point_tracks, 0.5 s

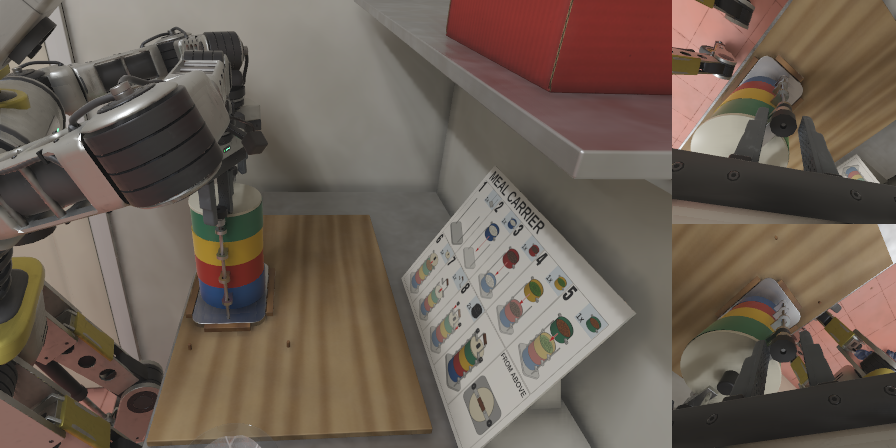R -184 -20 741, -4 87 50, -34 46 -82, 34. L -197 -103 883, -4 87 50, 83 -25 50, 34. Base. Camera 599, 4 -87 -50
0: (210.6, 136.7, 0.681)
1: (226.7, 202.7, 0.763)
2: (207.7, 217.8, 0.719)
10: (224.8, 103.8, 0.823)
11: (243.1, 165.0, 0.896)
12: (215.9, 170.4, 0.869)
base: (0.000, 0.000, 0.000)

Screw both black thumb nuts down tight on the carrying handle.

0: (210.5, 136.8, 0.681)
1: (208.2, 204.0, 0.757)
2: (227.1, 216.6, 0.724)
10: (224.9, 103.6, 0.823)
11: (230.4, 161.9, 0.905)
12: (229.0, 173.3, 0.859)
